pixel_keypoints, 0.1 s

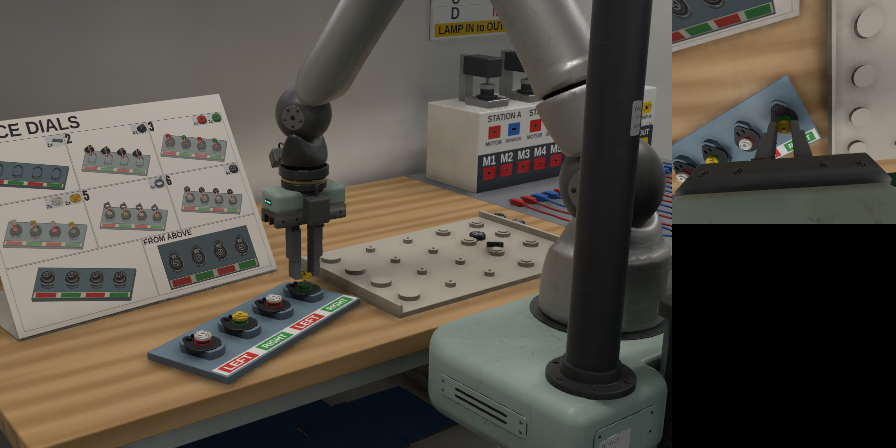R -45 63 1329, -1 95 30, 85 -15 50, 19. Base. Camera 507, 0 -96 -29

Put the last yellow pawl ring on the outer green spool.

R467444499459568502476562498 B500500500
